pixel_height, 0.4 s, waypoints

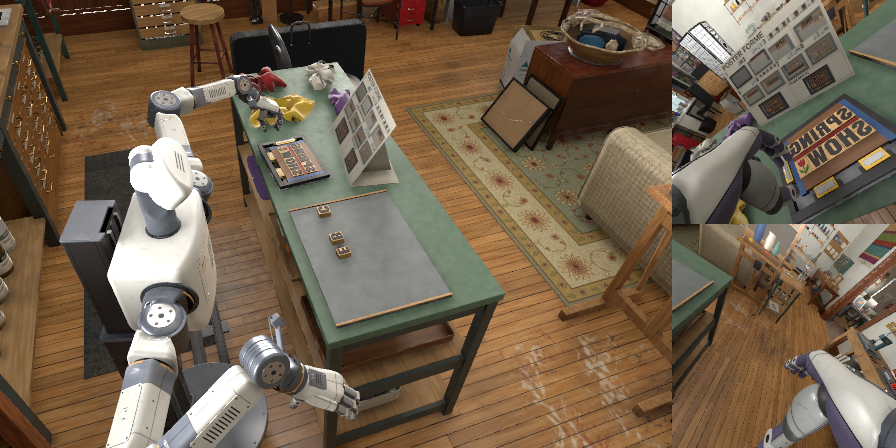R 4 980 480, 0 100 0, 100 0 7, 96, tips 15 -12 123, 21 106 124, 4 106 125, -13 107 122, -28 104 102. L -216 1105 1649, 0 100 0, -91 0 -41, 31, tips 15 -23 125, 25 -69 126, 6 -69 126, -10 -41 64, -21 -39 57. Base. Camera 1249, 2 70 71, 100 -3 0

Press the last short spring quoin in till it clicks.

R322400269500500500500 L275118152499500500529t501514500i499485500m500484499r500500502l500500502 B500500500
